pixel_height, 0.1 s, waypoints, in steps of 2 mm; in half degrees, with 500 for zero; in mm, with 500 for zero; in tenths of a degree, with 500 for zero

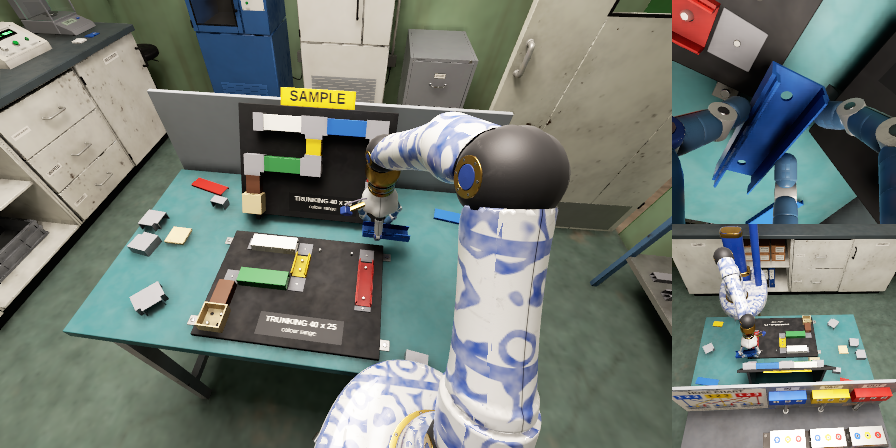R 111 608 523, 6 99 11, 10 -11 99, 48, tips 0 -35 147, 26 17 146, -25 16 146. Base. Camera 1553, 0 76 66, 100 0 0

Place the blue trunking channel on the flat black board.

R364227472498493502485t500507498i497496499m501496500 B500500500
